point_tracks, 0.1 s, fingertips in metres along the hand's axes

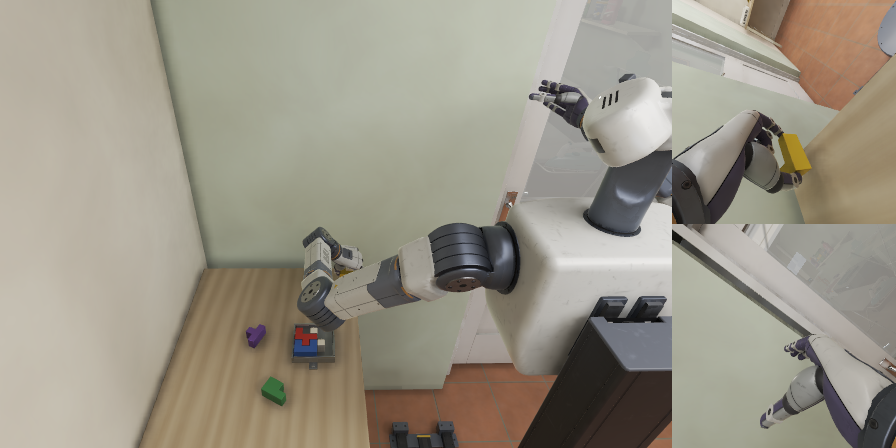R 518 -338 1017, -81 -40 43, 58 -47 66, 96, tips 15 -12 123, 21 106 124, 4 106 125, -13 107 122, -28 104 102. L 46 166 1365, -2 50 87, -100 -1 -2, 39, tips 16 -9 125, 16 -83 126, 6 -44 67, -10 -40 59, -21 -40 54. Camera 984, 2 -82 -57
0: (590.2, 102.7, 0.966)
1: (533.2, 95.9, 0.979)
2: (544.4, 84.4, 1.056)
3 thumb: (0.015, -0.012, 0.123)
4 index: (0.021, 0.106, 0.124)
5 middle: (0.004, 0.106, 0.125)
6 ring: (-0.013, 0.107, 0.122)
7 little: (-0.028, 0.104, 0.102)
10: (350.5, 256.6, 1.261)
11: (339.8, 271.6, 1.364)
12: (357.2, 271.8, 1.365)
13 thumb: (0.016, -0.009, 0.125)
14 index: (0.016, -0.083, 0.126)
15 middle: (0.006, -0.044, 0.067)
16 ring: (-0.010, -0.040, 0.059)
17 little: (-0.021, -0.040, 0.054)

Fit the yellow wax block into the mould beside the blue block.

0: (590.2, 102.7, 0.966)
1: (533.2, 95.9, 0.979)
2: (544.4, 84.4, 1.055)
10: (351.2, 254.8, 1.234)
11: (340.9, 270.8, 1.335)
12: (354.1, 270.0, 1.339)
13 thumb: (0.016, -0.032, 0.122)
14 index: (0.017, -0.062, 0.123)
15 middle: (0.006, -0.044, 0.064)
16 ring: (-0.010, -0.041, 0.058)
17 little: (-0.021, -0.041, 0.052)
